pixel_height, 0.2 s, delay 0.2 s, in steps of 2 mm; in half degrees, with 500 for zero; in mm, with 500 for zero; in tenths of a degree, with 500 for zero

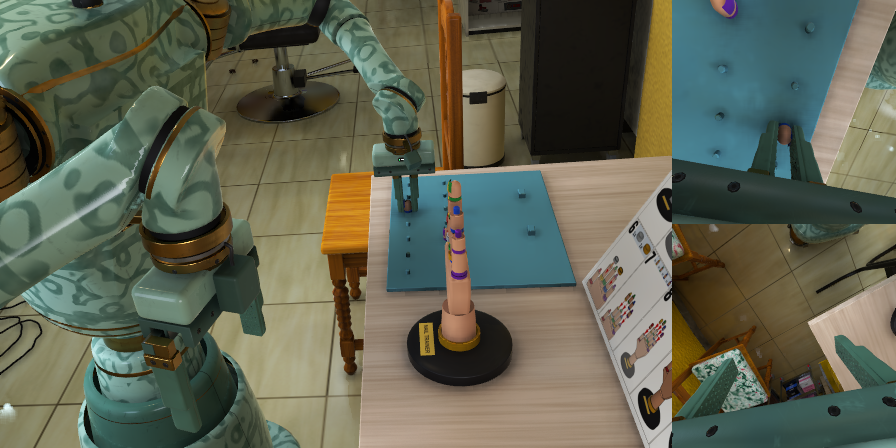R -145 419 464, 0 100 0, 36 0 93, 110. L 63 689 1171, 2 100 -1, -100 2 10, 15. Base. Camera 1463, -6 52 85, 99 11 0

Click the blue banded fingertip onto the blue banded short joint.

R221365522 L407188409500500500485 B500500500
